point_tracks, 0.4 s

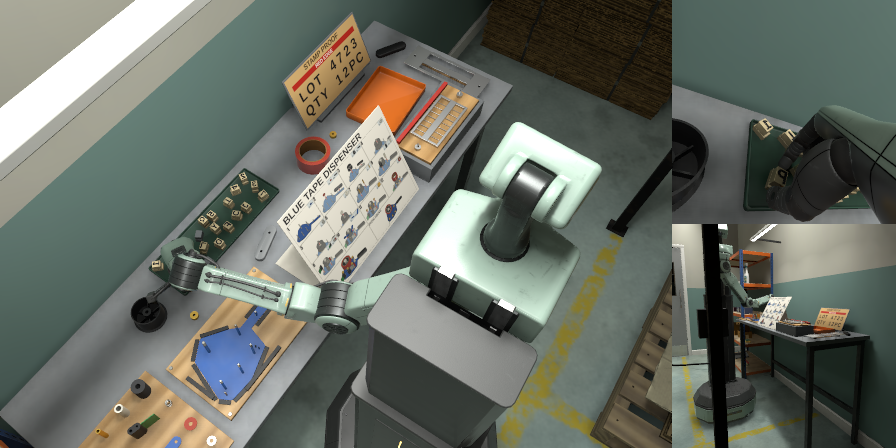R -397 129 1563, 1 48 88, -47 -77 43, 13, tips 20 33 149, 21 79 150, 8 52 89, -13 49 80. Base. Camera 2296, -2 -50 -87
0: (171.2, 252.5, 1.458)
1: (185.1, 277.7, 1.556)
2: (180.5, 267.4, 1.570)
3: (0.020, 0.033, 0.149)
4: (0.021, 0.079, 0.150)
5: (0.008, 0.052, 0.089)
6: (-0.013, 0.049, 0.080)
base: (0.000, 0.000, 0.000)

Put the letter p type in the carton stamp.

0: (171.3, 252.8, 1.459)
1: (184.6, 276.8, 1.559)
2: (181.1, 268.9, 1.570)
3: (0.019, 0.038, 0.149)
4: (0.021, 0.075, 0.150)
5: (0.008, 0.053, 0.089)
6: (-0.014, 0.049, 0.080)
